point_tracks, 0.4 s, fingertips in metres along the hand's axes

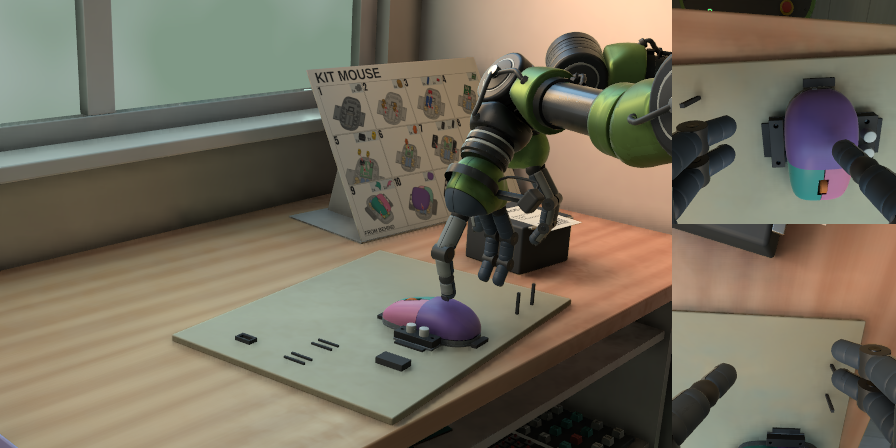R 239 4 1272, -3 96 29, 88 16 -46, 68, tips 0 -43 146, 12 42 147, -12 42 147. L 166 68 1133, -2 96 28, -71 18 -68, 69, tips 0 44 145, 12 -42 146, -12 -43 147. Base. Camera 457, 3 -96 -29
0: (515.0, 140.2, 1.237)
1: (477.6, 220.5, 1.292)
2: (538.9, 230.8, 1.252)
3 thumb: (0.000, -0.043, 0.146)
4 index: (0.012, 0.042, 0.147)
5 middle: (-0.012, 0.042, 0.147)
10: (476.4, 183.5, 1.100)
11: (447.5, 286.6, 1.103)
12: (491.7, 270.5, 1.163)
13 thumb: (0.000, 0.044, 0.145)
14 index: (0.012, -0.042, 0.146)
15 middle: (-0.012, -0.043, 0.147)
base: (0.000, 0.000, 0.000)

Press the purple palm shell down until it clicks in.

0: (529.5, 126.1, 1.266)
1: (488.4, 204.6, 1.323)
2: (556.7, 215.6, 1.278)
3 thumb: (0.000, -0.049, 0.146)
4 index: (0.012, 0.048, 0.147)
5 middle: (-0.012, 0.048, 0.146)
10: (481.3, 183.8, 1.106)
11: (451.6, 285.9, 1.110)
12: (495.4, 269.9, 1.171)
13 thumb: (0.000, 0.043, 0.145)
